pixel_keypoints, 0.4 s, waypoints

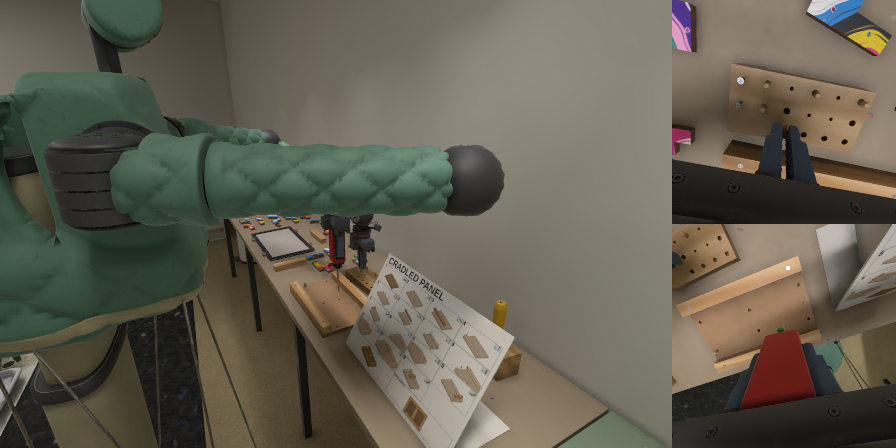R 4 81 1096, 3 94 35, 33 32 -89, 42. L 101 158 1364, 3 93 36, 45 31 -84, 6. Base. Camera 1515, -3 -93 -36

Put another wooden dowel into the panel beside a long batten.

R499483500497532496503542504 L498521490500565494498562487 B500500500
